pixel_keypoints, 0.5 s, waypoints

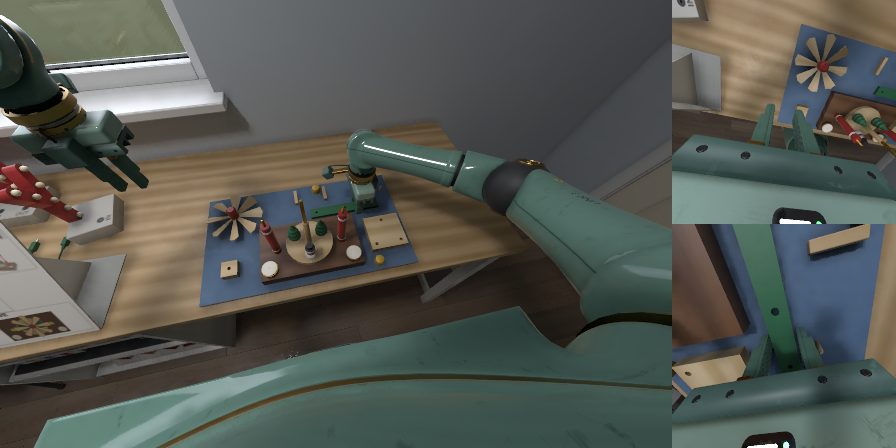R 63 -59 679, 0 52 85, -21 -83 51, 35. L -377 -77 410, 0 52 85, 98 -18 11, 26. Base. Camera 569, 0 -52 -85

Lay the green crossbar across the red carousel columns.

R524423480521469496519462470 L227348500
